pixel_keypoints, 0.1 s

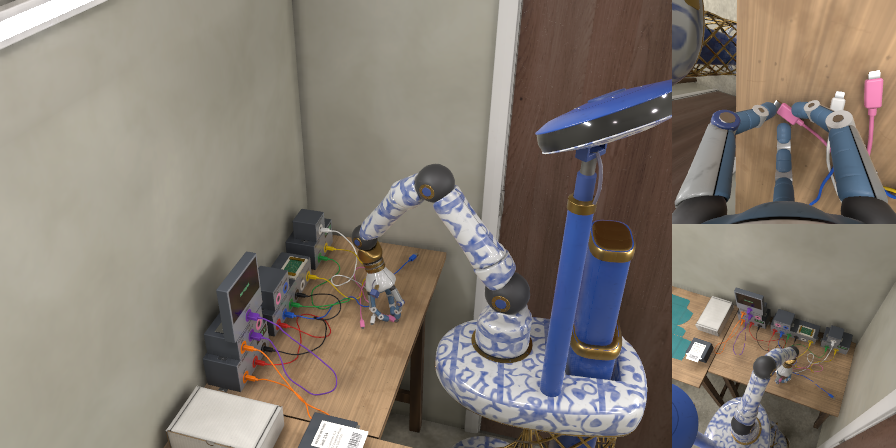R 163 263 2042, 33 90 29, -69 2 72, 21, tips 0 -19 147, 16 9 147, -16 9 147. Base. Camera 2189, -4 -84 -54

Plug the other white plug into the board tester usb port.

R543578501560630505551630501i500500500m501500500 B500500500
